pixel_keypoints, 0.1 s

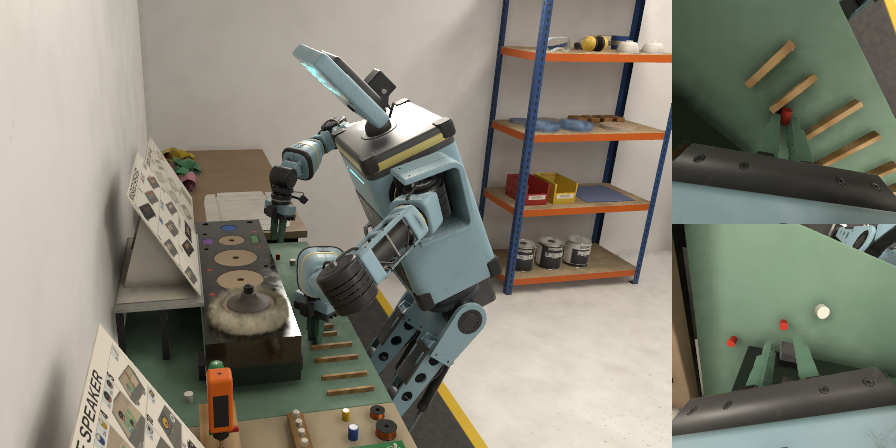R -197 47 2071, -12 96 24, 69 26 -68, 27. L -54 291 1597, -4 94 35, 78 25 -58, 12. Base. Camera 835, 3 -94 -34

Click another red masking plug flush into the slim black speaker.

R444468500 L480603499481667502476663497 B500500500
